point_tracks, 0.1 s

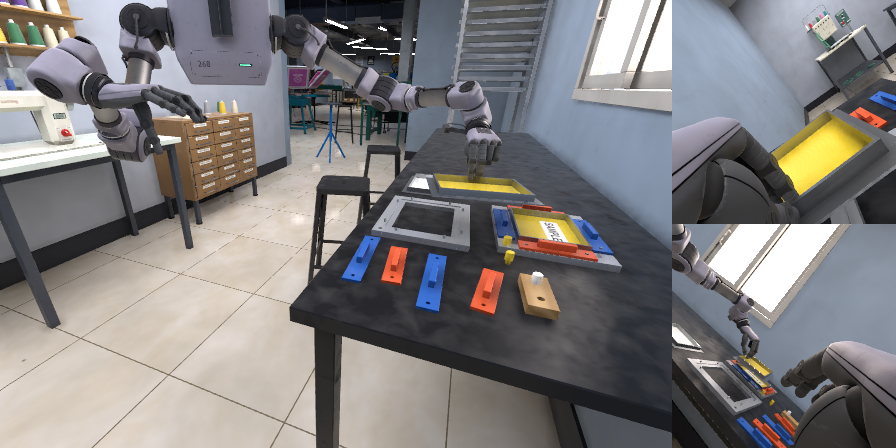R -328 -190 665, 55 75 36, 84 -52 -18, 96, tips 15 -12 123, 26 105 124, 5 106 125, -16 106 122, -40 102 103. L 350 -124 816, -10 99 1, 18 1 98, 0, tips 14 -43 123, 21 -55 126, 5 -55 126, -12 -43 56, -28 -40 51. Base. Camera 1132, 2 -92 -40
0: (133.1, 79.4, 0.621)
1: (157.3, 147.8, 0.675)
2: (198.8, 116.1, 0.654)
3: (0.015, -0.012, 0.123)
4: (0.026, 0.105, 0.124)
5: (0.005, 0.106, 0.125)
6: (-0.016, 0.106, 0.122)
7: (-0.040, 0.102, 0.103)
10: (476.4, 128.0, 0.815)
11: (470.6, 175.4, 0.826)
12: (472.5, 174.1, 0.806)
13: (0.014, -0.043, 0.123)
14: (0.021, -0.055, 0.126)
15: (0.005, -0.055, 0.126)
16: (-0.012, -0.043, 0.056)
17: (-0.028, -0.040, 0.051)
base: (0.000, 0.000, 0.000)

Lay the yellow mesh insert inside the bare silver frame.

0: (133.9, 79.5, 0.622)
1: (158.0, 147.8, 0.676)
2: (199.5, 116.1, 0.655)
10: (476.9, 127.7, 0.816)
11: (471.1, 174.9, 0.826)
12: (473.1, 173.7, 0.806)
13: (0.024, -0.087, 0.092)
14: (0.019, -0.024, 0.108)
15: (0.005, -0.028, 0.108)
16: (-0.012, -0.042, 0.056)
17: (-0.027, -0.039, 0.051)
base: (0.016, -0.033, 0.003)
